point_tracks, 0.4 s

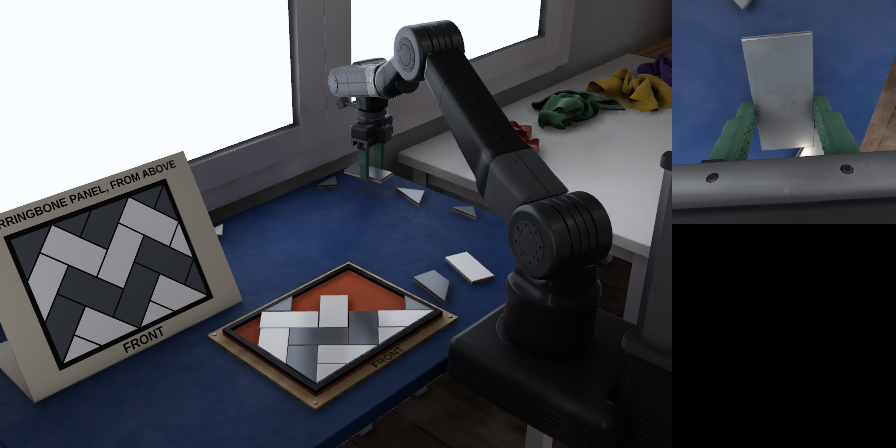R 83 -129 2020, 1 88 47, 57 -39 72, 50. Base. Camera 903, -1 -88 -47
0: (371.0, 119.2, 1.963)
1: (362.3, 172.9, 1.994)
2: (378.6, 162.3, 2.045)
base: (0.000, 0.000, 0.000)

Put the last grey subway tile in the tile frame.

0: (373.2, 137.9, 1.859)
1: (366.6, 194.2, 1.890)
2: (378.9, 182.8, 1.941)
